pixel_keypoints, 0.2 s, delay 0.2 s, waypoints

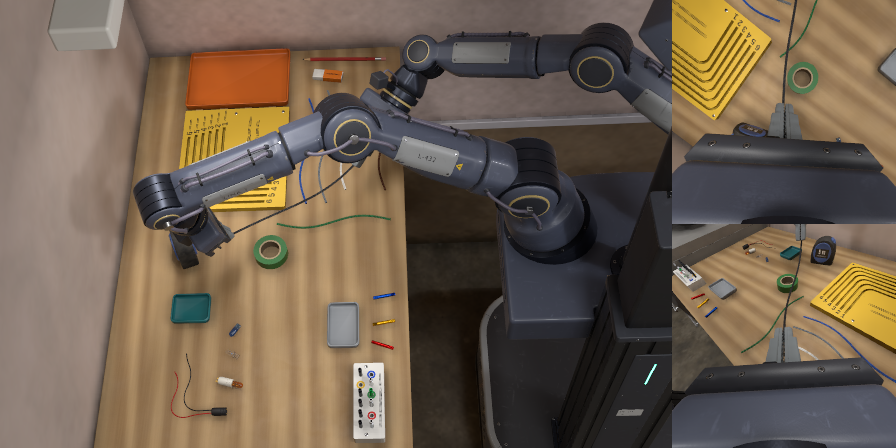R 38 -120 1746, -56 81 17, -71 -57 42, 2. L -196 18 1669, 35 23 91, 54 74 -40, 1. Camera 2368, -8 -51 -85

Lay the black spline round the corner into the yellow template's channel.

R550332498513411508507402507 L342420534367472531366461530
